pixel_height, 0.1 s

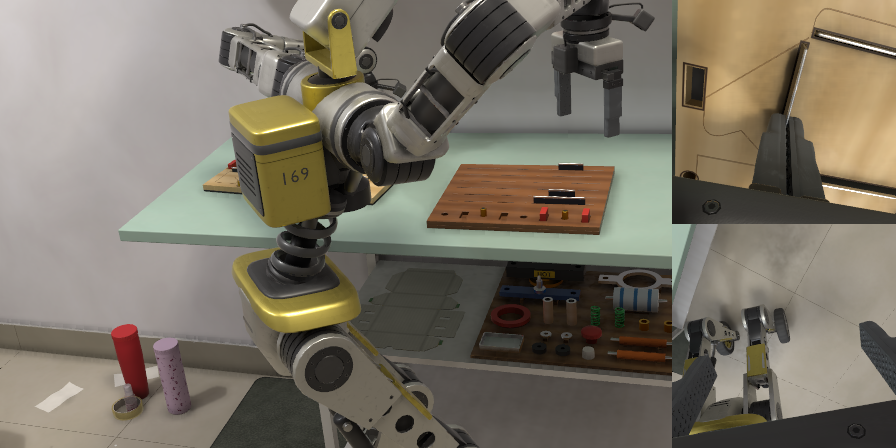R 313 484 1355, 0 100 0, 36 0 -93, 110. L -13 768 2118, 0 100 0, -44 0 -90, 1. Base. Camera 811, -5 41 91, 99 12 0

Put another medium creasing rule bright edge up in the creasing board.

L369149034500500500499
